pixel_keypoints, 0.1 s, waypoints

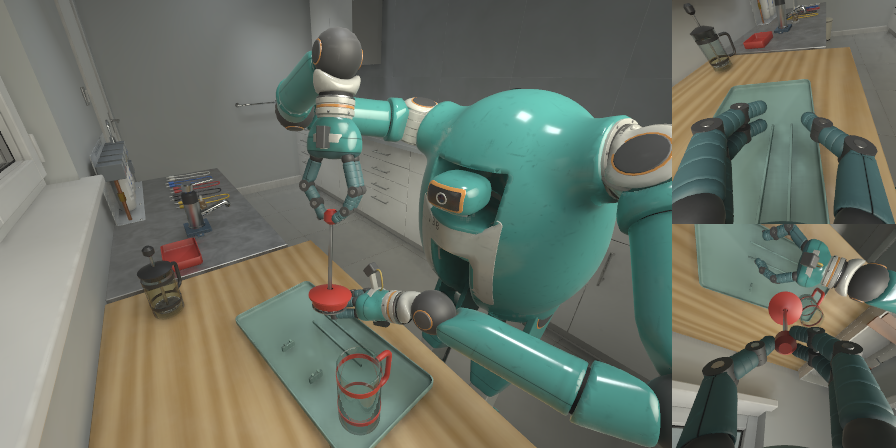R -8 -20 509, -5 97 24, 90 14 -41, 14, tips 0 -17 145, 12 14 146, -12 16 146. L 4 166 688, -67 8 73, 72 -14 68, 38, tips 0 28 145, 12 -27 147, -12 -27 146. Base. Camera 546, -4 -89 -45

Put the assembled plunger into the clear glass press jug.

R525382327513513329526517338t500521490i500486495m500480491 L542618501509605498492616504t500500500i500500500m500500501 B500500500
